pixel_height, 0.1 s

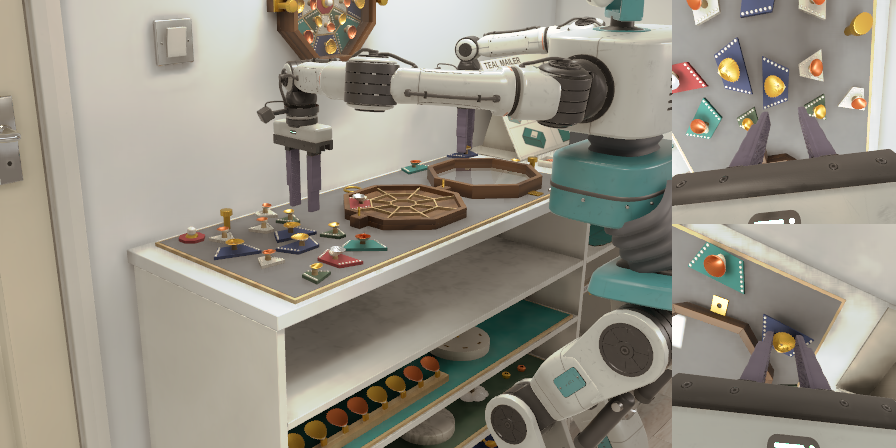R 343 489 2085, 0 100 0, 50 0 86, 34. L -69 481 1558, 1 100 1, -70 0 72, 45. Base. Camera 550, 0 32 95, 100 1 0

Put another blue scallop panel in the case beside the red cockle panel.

R461140085500519500495 L277210067499479501500 B500500500
